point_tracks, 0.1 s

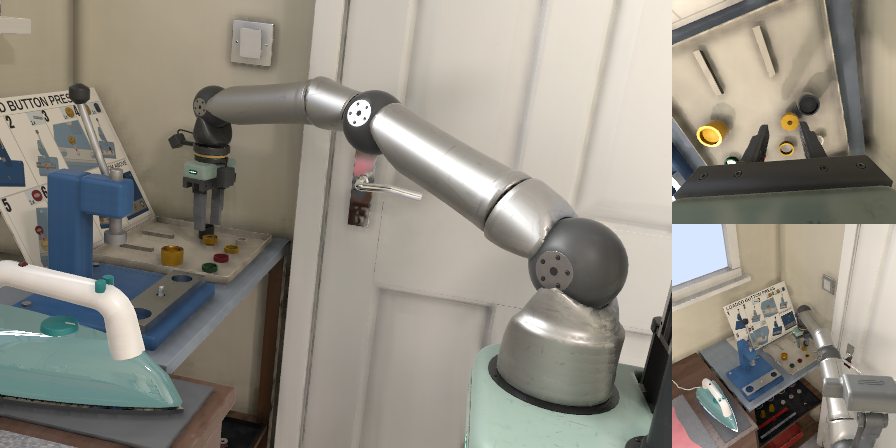R -250 -5 1338, -10 96 28, 42 -21 88, 43. Base. Camera 445, 11 -96 -28
0: (210.2, 159.9, 1.304)
1: (197.3, 223.6, 1.310)
2: (216.1, 216.9, 1.365)
base: (0.000, 0.000, 0.000)

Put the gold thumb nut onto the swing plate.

0: (212.9, 159.5, 1.310)
1: (199.6, 222.9, 1.316)
2: (219.1, 216.4, 1.371)
